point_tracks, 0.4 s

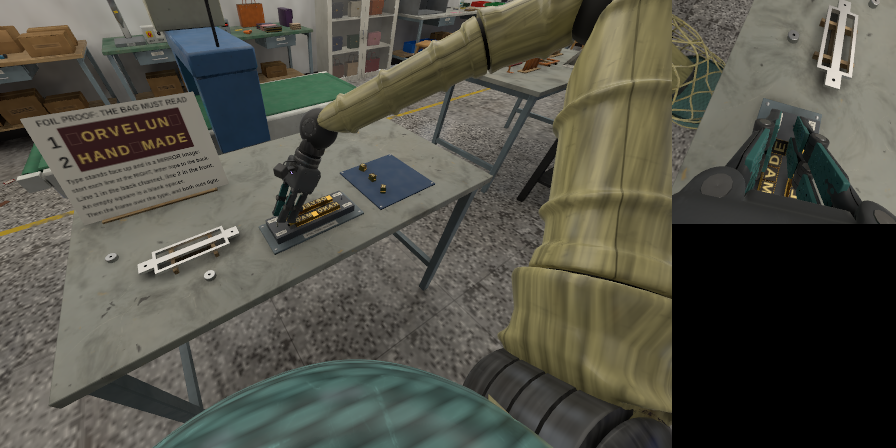R -134 -29 665, -41 80 44, -53 -60 60, 19. Base. Camera 543, 0 -70 -72
0: (300.5, 172.0, 0.612)
1: (287.6, 216.5, 0.653)
2: (281.6, 207.9, 0.677)
base: (0.000, 0.000, 0.000)

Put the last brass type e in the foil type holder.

0: (300.9, 175.5, 0.620)
1: (286.6, 217.1, 0.666)
2: (283.5, 212.7, 0.678)
